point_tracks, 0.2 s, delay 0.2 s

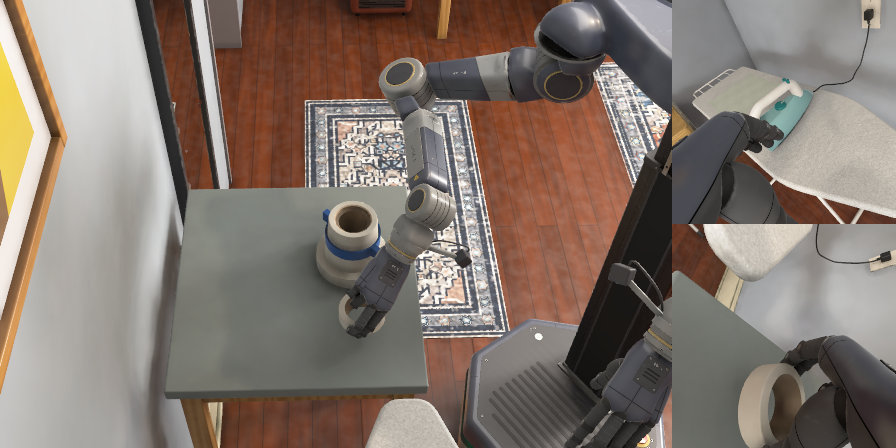R 51 158 1544, -43 47 77, -32 72 -61, 80, tips 15 -1 124, 24 94 125, 6 94 125, -10 40 59, -21 40 54. L 343 259 1151, -34 57 75, 45 -60 66, 96, tips 15 12 123, 21 -106 124, 4 -106 125, -13 -107 122, -28 -104 102. Base. Camera 1358, 0 -65 -76
0: (394.4, 282.3, 1.451)
1: (370.9, 288.5, 1.574)
2: (354.5, 331.3, 1.513)
3: (0.015, -0.001, 0.124)
4: (0.024, 0.094, 0.125)
5: (0.006, 0.094, 0.125)
6: (-0.010, 0.040, 0.059)
7: (-0.021, 0.040, 0.054)
10: (639.7, 374.9, 1.061)
11: (596.5, 382.3, 1.190)
12: (574.8, 446.0, 1.113)
13: (0.015, 0.012, 0.123)
14: (0.021, -0.106, 0.124)
15: (0.004, -0.106, 0.125)
16: (-0.013, -0.107, 0.122)
17: (-0.028, -0.104, 0.102)
base: (0.000, 0.000, 0.000)

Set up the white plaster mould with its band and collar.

0: (392.1, 230.4, 1.431)
1: (367.4, 243.6, 1.550)
2: (353.0, 278.8, 1.498)
3: (0.015, 0.011, 0.125)
4: (0.024, 0.089, 0.126)
5: (0.006, 0.088, 0.125)
6: (-0.010, 0.042, 0.056)
7: (-0.021, 0.041, 0.052)
10: (639.8, 374.5, 1.062)
11: (596.5, 382.0, 1.190)
12: (574.9, 445.6, 1.113)
